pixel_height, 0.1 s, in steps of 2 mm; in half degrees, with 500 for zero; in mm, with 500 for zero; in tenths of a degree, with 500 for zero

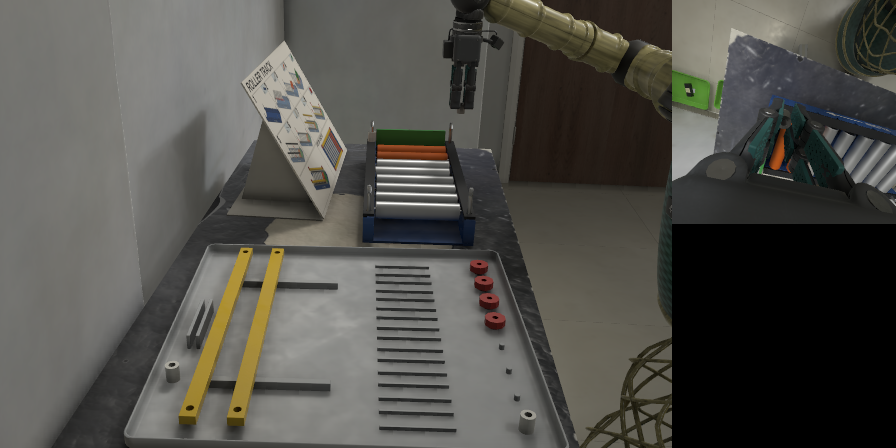R 284 416 1604, 0 100 -1, -6 -1 -100, 13. Base. Camera 1335, 0 41 91, 100 -1 0

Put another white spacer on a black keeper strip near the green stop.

R460103454501500500487 B500500500
